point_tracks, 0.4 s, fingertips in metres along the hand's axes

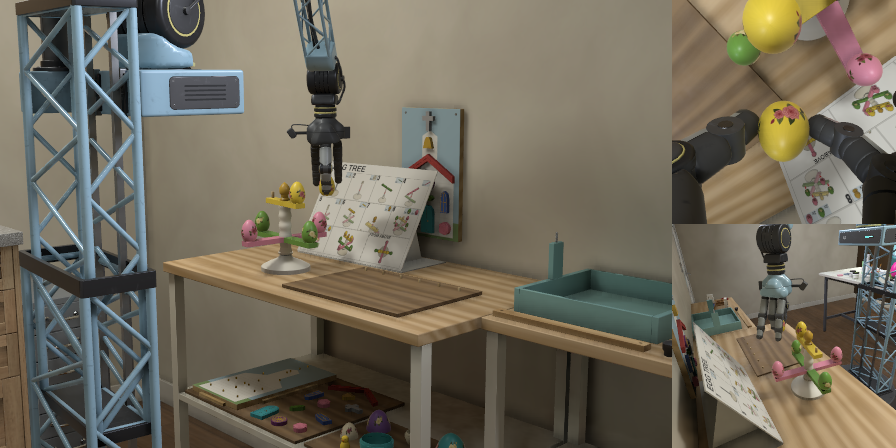R -25 -107 2390, 1 98 18, 1 -18 98, 38, tips 0 -32 176, 30 95 176, 0 29 178, -30 107 171. Camera 527, -1 -99 -16
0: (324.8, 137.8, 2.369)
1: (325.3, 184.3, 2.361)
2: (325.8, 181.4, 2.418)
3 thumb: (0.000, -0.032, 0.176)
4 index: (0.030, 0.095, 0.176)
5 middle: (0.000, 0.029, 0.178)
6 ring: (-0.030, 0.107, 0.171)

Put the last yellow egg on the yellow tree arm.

0: (298.4, 117.6, 2.405)
1: (296.9, 162.9, 2.405)
2: (301.7, 161.4, 2.445)
3 thumb: (0.000, -0.027, 0.175)
4 index: (0.030, 0.097, 0.175)
5 middle: (0.000, 0.022, 0.176)
6 ring: (-0.030, 0.110, 0.169)
